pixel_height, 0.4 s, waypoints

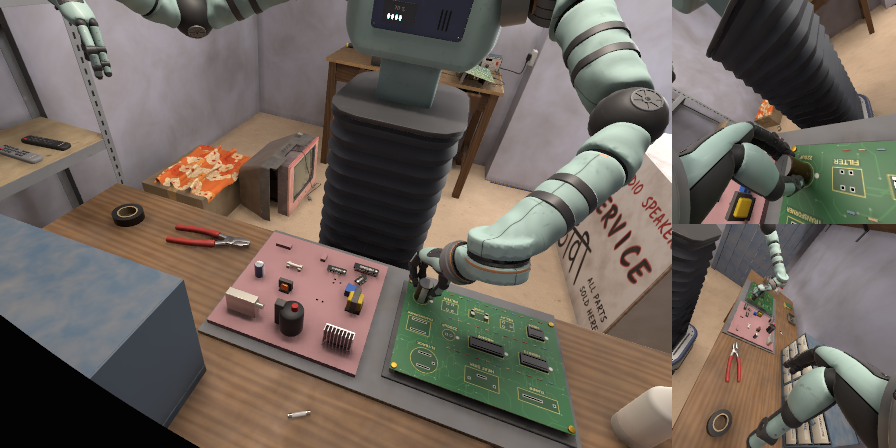R -400 204 649, 0 100 0, 66 0 -75, 81, tips 13 -10 103, 18 89 104, 3 90 105. L 213 465 422, 0 100 0, 44 0 -90, 20, tips 14 -22 104, 20 -54 105, 6 -55 105. Camera 525, 7 62 78, 99 -11 0

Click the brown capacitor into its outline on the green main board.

R095062322m500500500 L422291046500500500484t503468486i497517494m499515493
